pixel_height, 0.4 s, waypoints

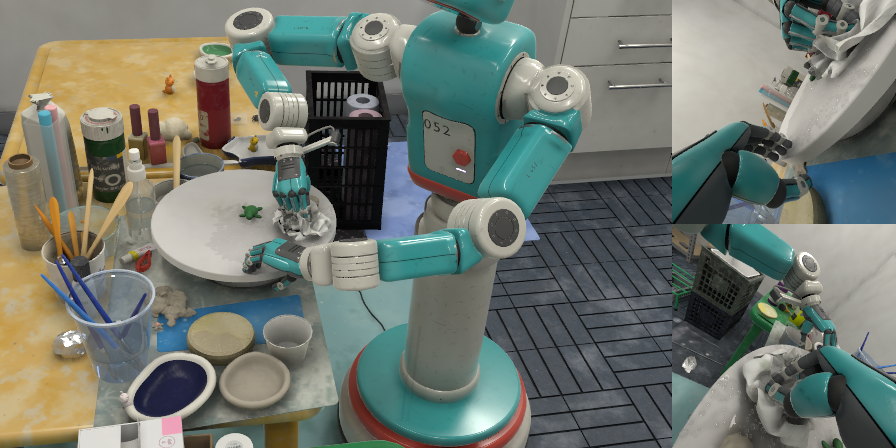R -16 703 1010, 27 95 -16, -8 -14 -99, 0, tips 12 27 81, 11 36 81, 4 30 42, -7 28 37, -14 27 33. L -67 717 889, -46 86 21, 70 49 -52, 30, tips 10 -11 82, 14 -50 83, 3 -51 83, -8 -52 80, -19 -52 72. Camera 793, 2 58 82, 100 -4 0

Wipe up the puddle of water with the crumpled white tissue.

R309227090t501518491i503484492r500500500l500500500 L266275074500500499498t500500499i501501499m500501499r500500500
